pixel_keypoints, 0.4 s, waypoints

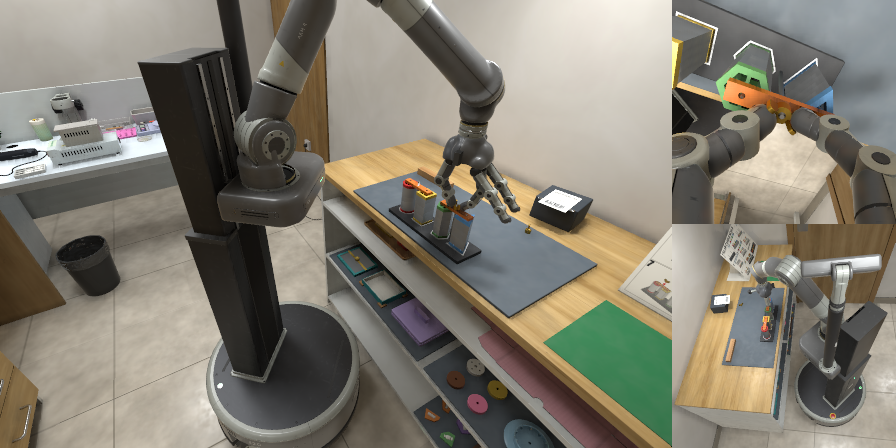R 316 -60 859, 3 83 56, 74 35 -57, 11, tips 0 -18 176, 30 125 157, 0 16 178, -30 125 157. Base. Camera 605, -2 -82 -58

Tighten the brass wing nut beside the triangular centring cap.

R629399501619461501622467499t500501500i500500500m500500500 B500500500
